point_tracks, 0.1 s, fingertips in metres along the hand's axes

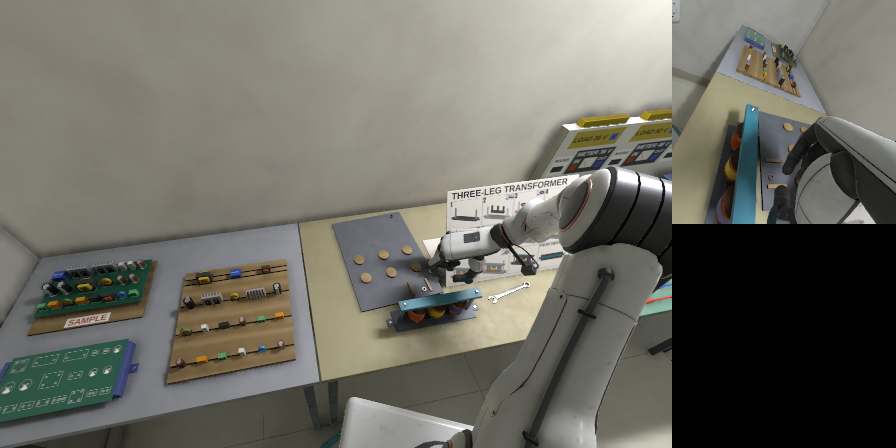R 328 161 893, -4 71 70, -96 -22 17, 8, tips 24 46 154, 25 88 157, 9 62 106, -14 57 94, -30 56 84. Base. Camera 859, 0 -68 -73
0: (459.6, 251.3, 0.810)
1: (451.3, 279.0, 0.891)
2: (441.6, 276.6, 0.896)
3 thumb: (0.024, 0.046, 0.154)
4 index: (0.025, 0.088, 0.157)
5 middle: (0.009, 0.062, 0.106)
6 ring: (-0.014, 0.057, 0.094)
7 little: (-0.030, 0.056, 0.084)
base: (0.000, 0.000, 0.000)

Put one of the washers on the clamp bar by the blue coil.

0: (457.9, 257.3, 0.825)
1: (449.9, 283.8, 0.906)
2: (440.5, 282.8, 0.908)
4 index: (0.025, 0.087, 0.157)
